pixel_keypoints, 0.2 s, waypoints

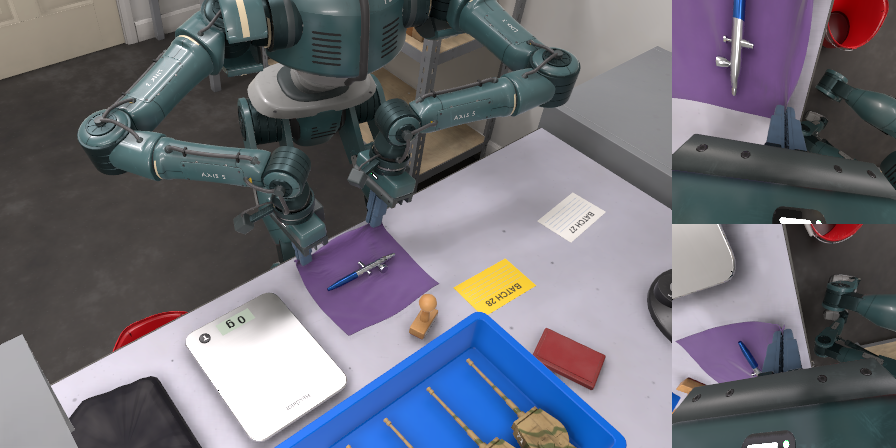R -56 55 1093, 8 63 77, -57 -60 56, 2. L 71 -11 1160, -14 75 65, -57 -60 56, 2. Base. Camera 846, 3 -71 -71

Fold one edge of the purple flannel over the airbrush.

R460478491472552492463537494 L553411491534482494544495492 B500500500
